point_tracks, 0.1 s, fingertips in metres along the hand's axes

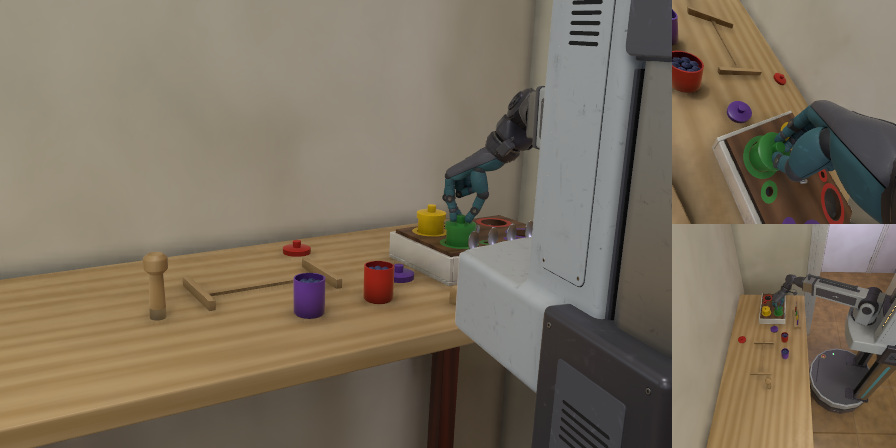R 240 -17 1414, -2 96 26, -85 -15 50, 10, tips 15 36 121, 23 63 123, 6 59 122, -8 29 66, -17 30 59. Base. Camera 464, 2 -97 -26
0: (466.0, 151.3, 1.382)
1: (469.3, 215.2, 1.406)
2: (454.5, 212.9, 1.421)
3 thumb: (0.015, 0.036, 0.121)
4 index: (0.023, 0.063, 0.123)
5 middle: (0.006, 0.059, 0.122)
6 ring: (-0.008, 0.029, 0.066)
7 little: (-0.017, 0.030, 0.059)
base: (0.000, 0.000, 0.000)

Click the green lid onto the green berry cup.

0: (465.9, 143.9, 1.380)
1: (466.7, 207.6, 1.407)
2: (456.8, 206.1, 1.417)
3 thumb: (0.016, 0.042, 0.120)
4 index: (0.023, 0.057, 0.122)
5 middle: (0.006, 0.056, 0.122)
6 ring: (-0.009, 0.030, 0.065)
7 little: (-0.016, 0.031, 0.060)
